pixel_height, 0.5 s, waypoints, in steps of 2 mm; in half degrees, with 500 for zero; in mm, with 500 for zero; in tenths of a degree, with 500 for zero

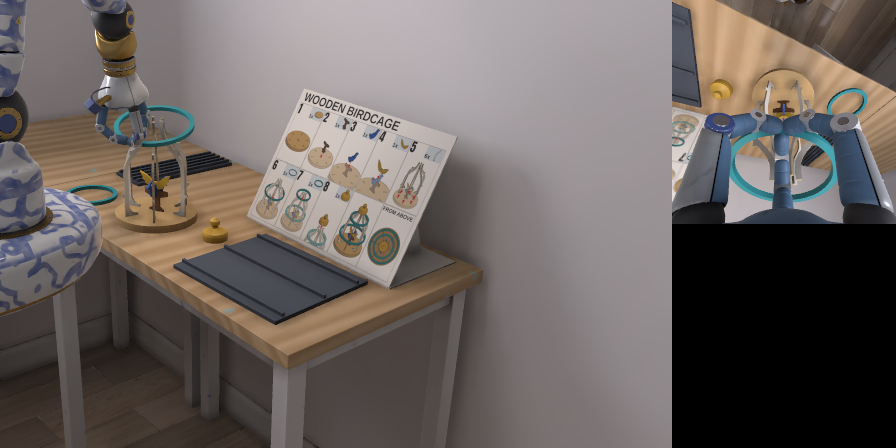R -372 494 1533, 5 99 16, -60 -10 79, 7, tips 0 -10 131, 8 3 130, -15 5 133. Base. Camera 1478, 2 38 92, 100 -6 0

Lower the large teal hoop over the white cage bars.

R129145490495499495493t500504497i495499497m513495492 B500500500
